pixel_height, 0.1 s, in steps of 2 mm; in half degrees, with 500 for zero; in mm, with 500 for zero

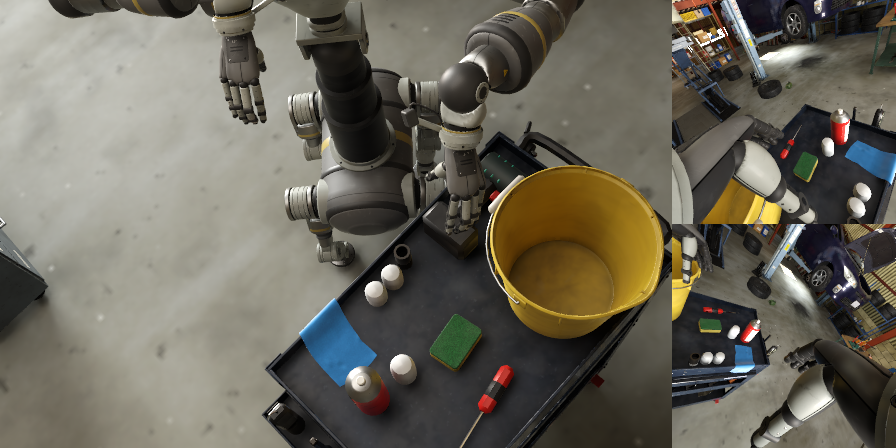R -300 1003 693, 0 100 0, 0 0 -100, 81, tips 13 -10 103, 18 89 104, 3 90 105, -11 90 102, -24 88 86. L -20 1109 517, -37 93 -6, -31 -6 95, 81, tips 13 10 103, 18 -89 104, 3 -89 105, -11 -90 102, -24 -88 86. Camera 2461, -16 90 40, 99 17 0

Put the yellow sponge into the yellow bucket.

R260091729 L443231659501488489500
